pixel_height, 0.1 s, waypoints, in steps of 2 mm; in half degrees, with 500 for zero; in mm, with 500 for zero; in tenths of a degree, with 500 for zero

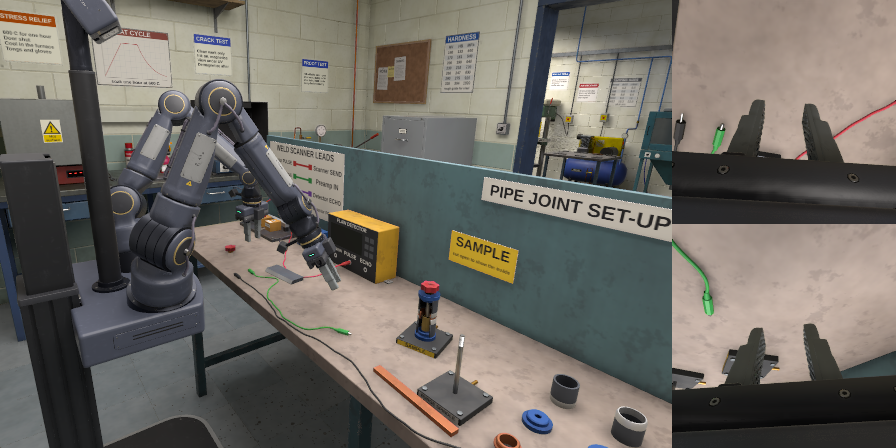R 9 456 1001, 49 87 -7, 15 -1 99, 34. L -283 458 1370, -3 100 9, 60 -5 80, 34. Base. Camera 1401, 1 28 96, 100 -3 0

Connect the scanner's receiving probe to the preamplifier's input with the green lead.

R333287472500513500500 L253240471510510514500 B500500500
